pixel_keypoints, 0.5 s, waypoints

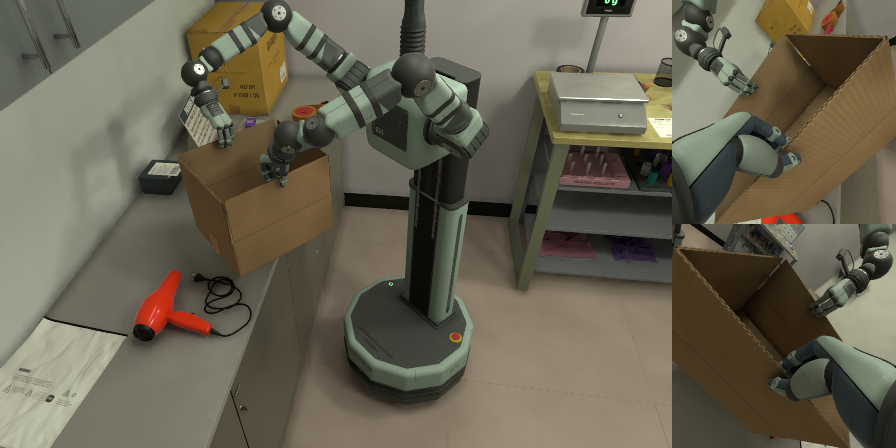R -305 -229 1438, 4 77 64, 62 48 -62, 0, tips 12 31 105, 17 43 105, 4 43 105, -11 43 103. L -140 -106 1279, 6 76 65, 62 48 -62, 0, tips 14 -32 104, 19 -43 105, 4 -44 105, -10 -44 102. Base. Camera 1895, -4 -76 -64

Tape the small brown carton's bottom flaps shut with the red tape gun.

R383319500390375500393379500t500513496i500495498m500497499r501496498 L437374500t501486495i498509496m500501499r500503499 B549501318
